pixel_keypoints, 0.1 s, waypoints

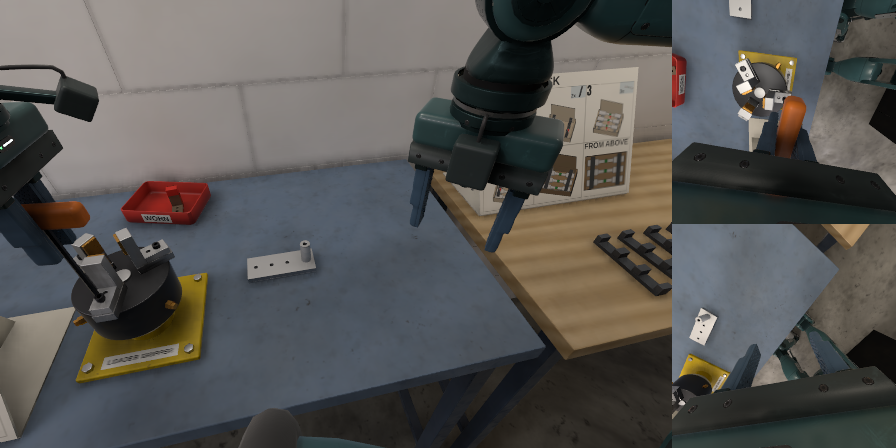R 127 1 347, 1 75 67, 87 32 -37, 70. L -282 19 324, 0 75 66, 11 66 -75, 18. Base. Head -10 41. Camera 456, 0 -75 -66

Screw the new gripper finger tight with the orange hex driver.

R651340500577482500661523500 L131358492214538517218518474 B500500500 E501500
